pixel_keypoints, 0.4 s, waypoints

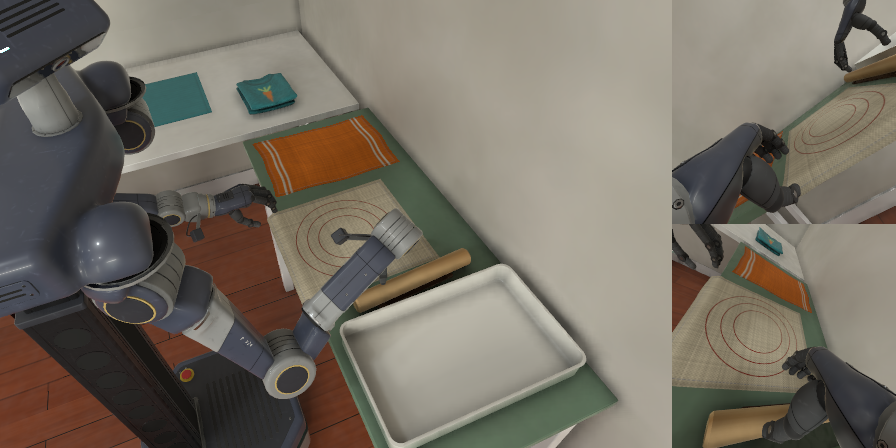R 103 84 1007, 3 71 70, 6 -70 71, 80, tips 14 -1 124, 21 94 125, 4 94 126, -12 95 122, -27 92 108. L -188 -22 1185, 59 38 71, -72 65 24, 46, tips 15 -17 124, 21 -77 126, 4 -77 125, -12 -78 122, -27 -80 109. Base. Camera 1681, -6 -69 -72

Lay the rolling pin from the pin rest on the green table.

R569501493573580499559534492t500500500i500500500m500500500r500499500l499503499 L384467505416503504431474496t500500500i500500500m500500500r500500500l500500500 B500500500
